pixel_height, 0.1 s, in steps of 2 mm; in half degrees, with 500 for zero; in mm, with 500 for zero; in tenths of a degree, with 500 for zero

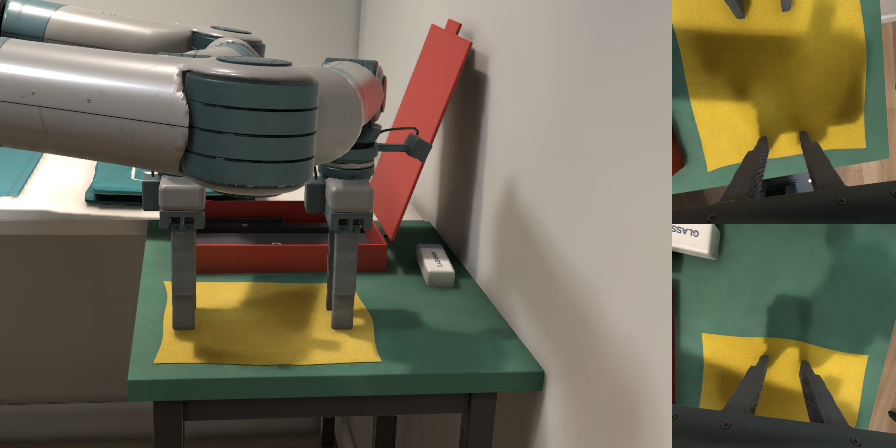R 24 441 1081, 0 100 0, 11 0 -99, 46. L -156 441 1061, 0 100 0, 11 0 -99, 46. Base. Camera 1255, 1 30 95, 100 -4 0

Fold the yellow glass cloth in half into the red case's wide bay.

R338312404500500500500 L184312404500500500500 B500500500
